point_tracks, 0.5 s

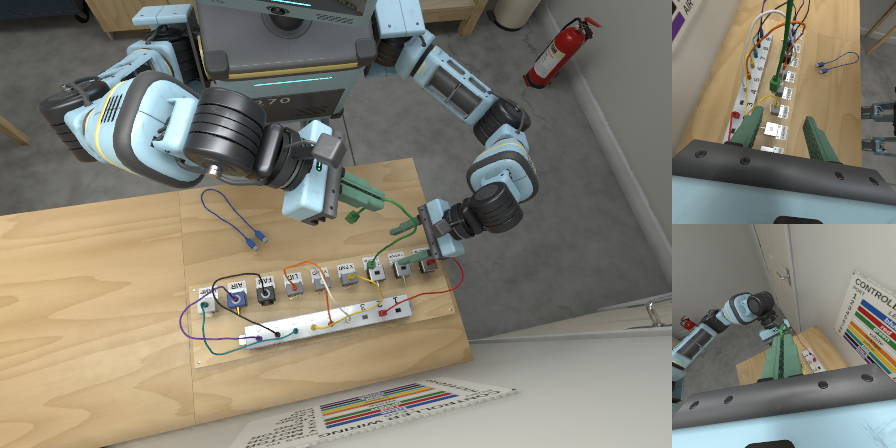R 50 -33 486, 78 29 55, -10 93 -34, 3. L 138 47 769, -71 37 60, -21 -92 32, 56. Base. Camera 1847, 9 -33 -94
0: (297.1, 165.4, 0.420)
1: (372.7, 191.1, 0.490)
2: (371.5, 206.5, 0.482)
10: (450.5, 224.6, 0.698)
11: (394.9, 228.6, 0.782)
12: (404.5, 262.4, 0.757)
base: (0.000, 0.000, 0.000)

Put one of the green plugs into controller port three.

0: (291.5, 159.7, 0.423)
1: (369.4, 176.7, 0.492)
2: (370.2, 190.3, 0.485)
10: (441.2, 216.3, 0.700)
11: (386.6, 220.8, 0.784)
12: (395.8, 254.4, 0.760)
